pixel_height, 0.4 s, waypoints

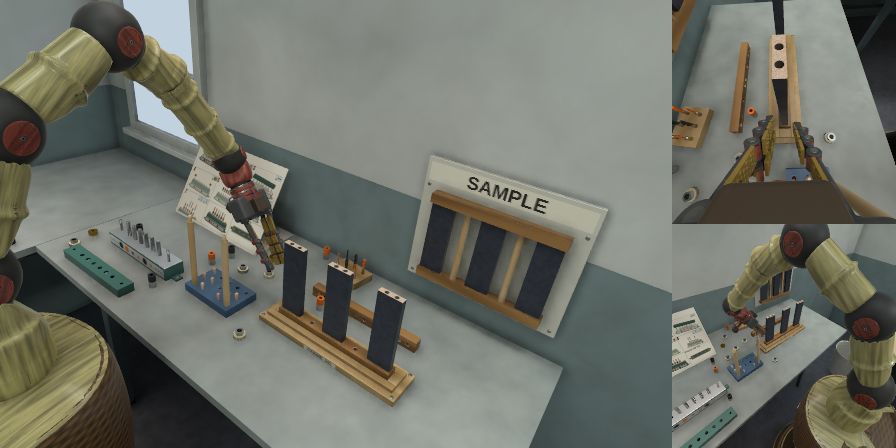R -104 642 956, 46 82 -34, -61 1 -79, 28. Base. Camera 812, 4 48 88, 100 -9 0

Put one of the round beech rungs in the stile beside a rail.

R230220278533500543500 B500500500
